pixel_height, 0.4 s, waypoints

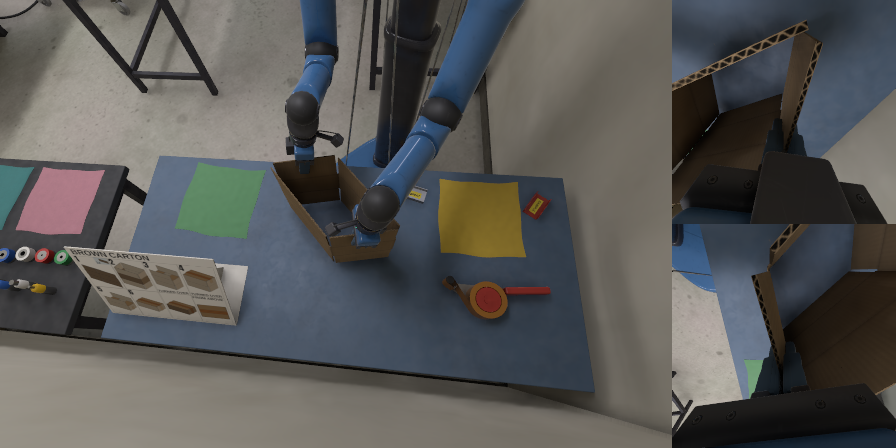R -141 821 475, -13 99 -11, 10 -10 -99, 7. L 5 822 258, -21 98 -1, 10 1 -99, 7. Base. Camera 1067, -6 94 34, 100 6 0

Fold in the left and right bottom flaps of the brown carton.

R301168247499501500498 L359236246500501500498 B500500500
